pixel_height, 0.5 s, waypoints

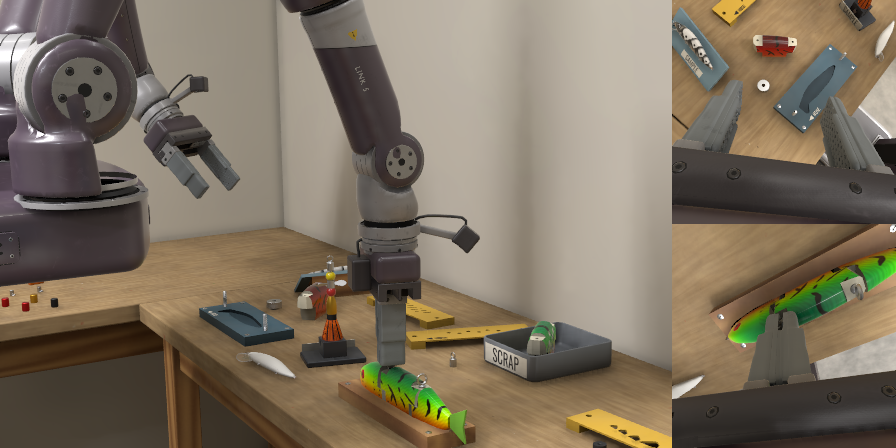R 53 375 1191, 0 100 0, 18 0 -98, 2. L -196 246 1680, 61 71 -35, -50 1 -86, 71. Base. Camera 446, -1 18 98, 100 3 0

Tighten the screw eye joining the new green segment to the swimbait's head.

R390352071500607500498 L214182200 B500500500
